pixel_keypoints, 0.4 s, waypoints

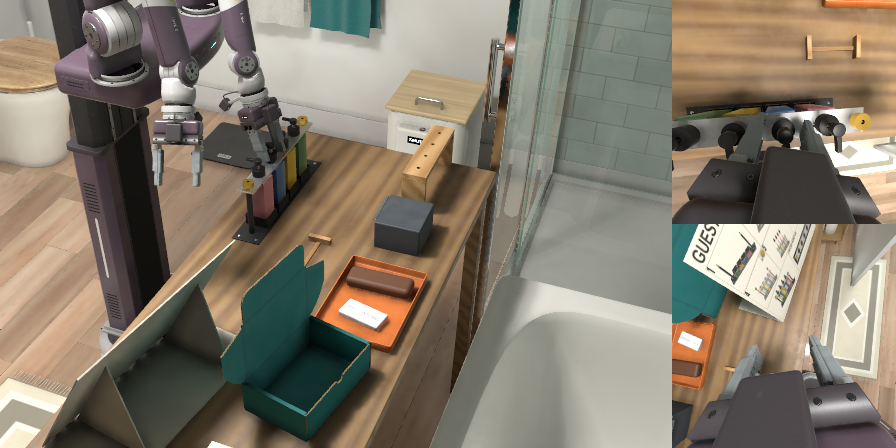R -327 -90 1863, -3 100 6, -100 -3 6, 69. L -154 -172 2159, 26 89 36, -59 45 -68, 50. Base. Camera 2145, 0 -80 -60

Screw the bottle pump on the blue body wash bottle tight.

R343347500 L428321495428401498444384501 B500500500
